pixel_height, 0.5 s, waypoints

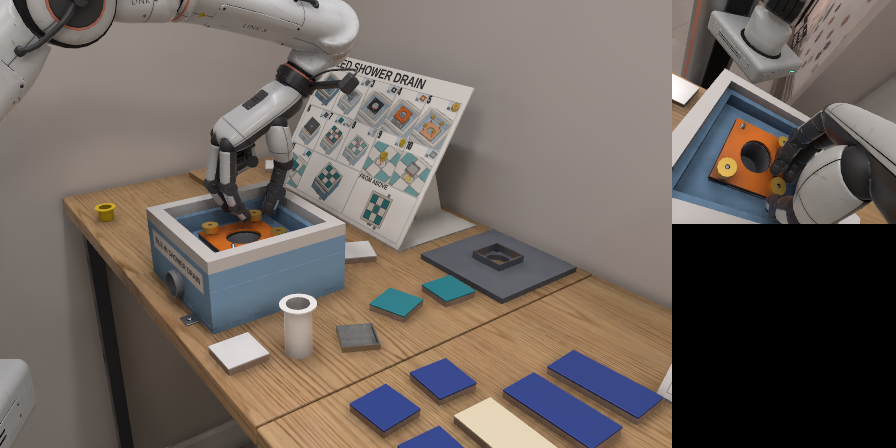R -126 389 932, 0 100 0, -91 0 -41, 23, tips 20 43 176, 34 86 177, 9 88 177, -15 61 80, -31 59 73. Base. Camera 492, 0 41 91, 100 -1 0

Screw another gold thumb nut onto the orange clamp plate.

R252204105500500500503t500500500i500504500m500503500r500497512l502497511 B500500500
